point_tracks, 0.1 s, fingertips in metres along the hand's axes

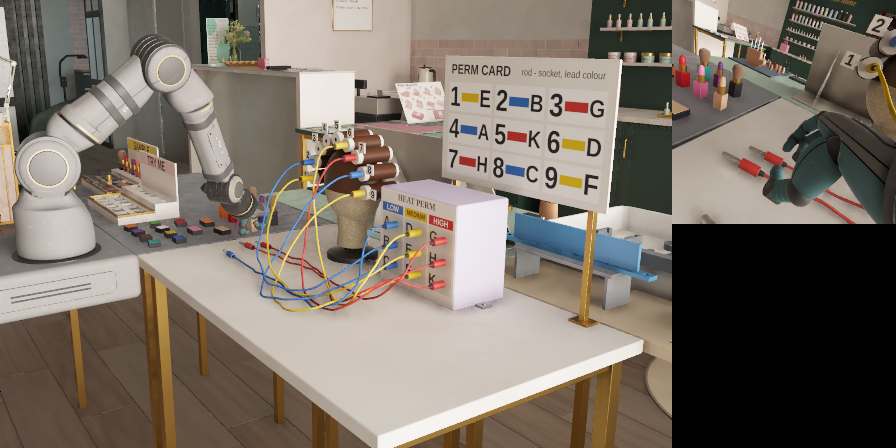R -193 19 1689, -18 73 66, 76 -33 56, 12, tips 14 22 91, 14 56 92, 6 37 62. Base. Camera 486, 0 -97 -25
0: (258.2, 192.6, 1.609)
1: (247.2, 233.5, 1.680)
2: (258.3, 228.9, 1.698)
3 thumb: (0.014, 0.022, 0.091)
4 index: (0.014, 0.056, 0.092)
5 middle: (0.006, 0.037, 0.062)
base: (0.000, 0.000, 0.000)

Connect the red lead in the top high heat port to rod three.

0: (257.8, 194.6, 1.614)
1: (246.8, 235.3, 1.684)
2: (258.0, 230.7, 1.702)
3 thumb: (0.013, 0.022, 0.091)
4 index: (0.014, 0.057, 0.092)
5 middle: (0.006, 0.037, 0.061)
